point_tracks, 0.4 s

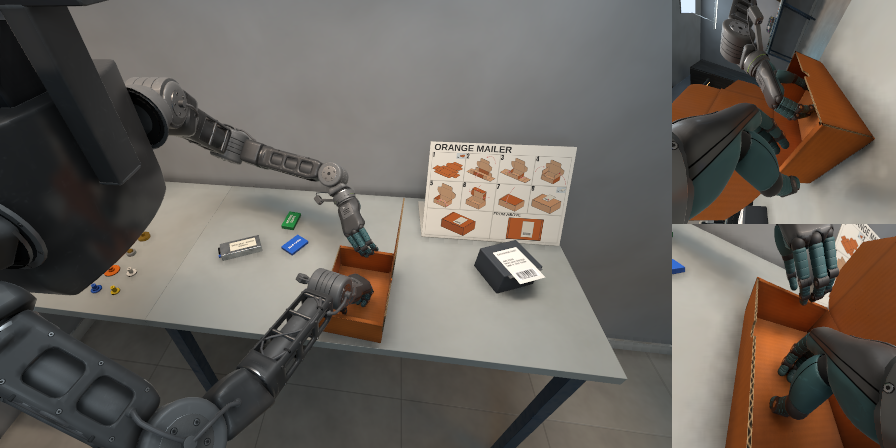R 37 211 883, -2 72 69, 63 -53 57, 30, tips 15 24 124, 21 69 125, 4 68 125, -12 69 121. L 87 64 944, 58 71 39, 7 -52 85, 41, tips 15 -19 125, 21 -75 125, 4 -75 125, -12 -76 122. Base. Camera 1607, -2 -75 -66
0: (351.6, 275.0, 0.800)
1: (343.2, 309.3, 0.868)
2: (354.6, 296.8, 0.897)
3: (0.015, 0.024, 0.124)
4: (0.021, 0.069, 0.125)
5: (0.004, 0.068, 0.125)
6: (-0.012, 0.069, 0.121)
10: (341.5, 214.8, 0.898)
11: (365.8, 239.5, 0.971)
12: (366.1, 252.0, 0.918)
13: (0.015, -0.019, 0.125)
14: (0.021, -0.075, 0.125)
15: (0.004, -0.075, 0.125)
16: (-0.012, -0.076, 0.122)
base: (0.000, 0.000, 0.000)

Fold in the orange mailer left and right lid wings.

0: (351.2, 278.7, 0.803)
1: (342.6, 312.8, 0.871)
2: (353.8, 300.5, 0.900)
3: (0.014, 0.027, 0.125)
4: (0.021, 0.069, 0.126)
5: (0.003, 0.073, 0.128)
10: (352.8, 197.6, 0.879)
11: (365.8, 228.9, 0.963)
12: (369.6, 241.7, 0.893)
13: (0.015, -0.011, 0.125)
14: (0.021, -0.083, 0.125)
15: (0.004, -0.083, 0.125)
16: (-0.012, -0.084, 0.122)
